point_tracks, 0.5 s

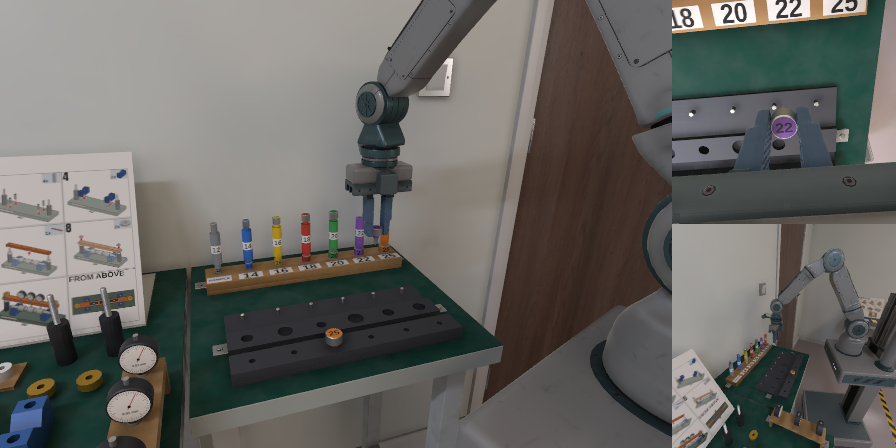R 75 8 745, -1 94 35, 95 -10 30, 20. Base. Camera 392, 1 -94 -35
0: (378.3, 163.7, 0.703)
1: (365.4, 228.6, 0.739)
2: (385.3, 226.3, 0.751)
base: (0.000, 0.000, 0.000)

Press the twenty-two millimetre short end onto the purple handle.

0: (362.8, 140.1, 0.791)
1: (353.9, 198.8, 0.828)
2: (367.7, 197.6, 0.838)
